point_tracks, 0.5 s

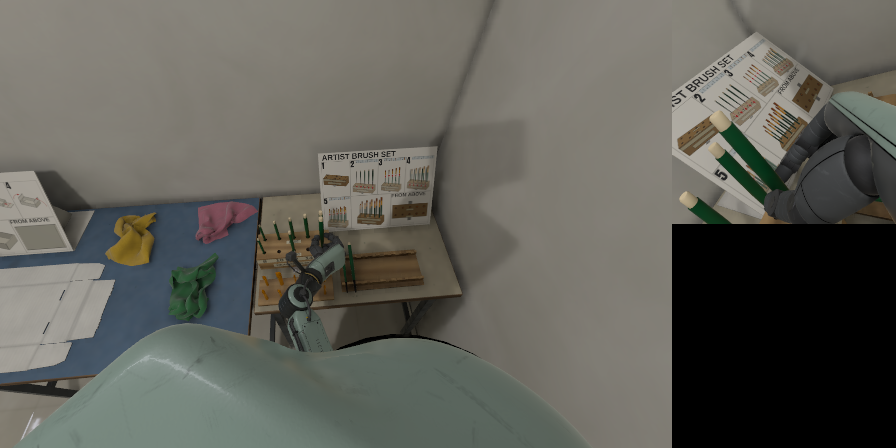R -43 44 911, -26 -46 85, 96 -20 18, 2, tips 19 40 149, 21 70 150, 9 53 81, -14 50 72. Base. Head 40 54. Camera 1677, 0 -58 -81
0: (330.9, 258.0, 0.809)
1: (318.3, 237.5, 0.909)
2: (325.0, 236.0, 0.913)
3: (0.019, 0.040, 0.149)
4: (0.021, 0.070, 0.150)
5: (0.009, 0.053, 0.081)
6: (-0.014, 0.050, 0.072)
base: (0.000, 0.000, 0.000)
head: (0.692, 0.951)

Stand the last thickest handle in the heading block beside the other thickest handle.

0: (331.1, 263.7, 0.838)
1: (319.1, 243.1, 0.938)
2: (325.1, 241.8, 0.942)
3: (0.019, 0.042, 0.149)
4: (0.021, 0.068, 0.150)
head: (0.690, 0.951)
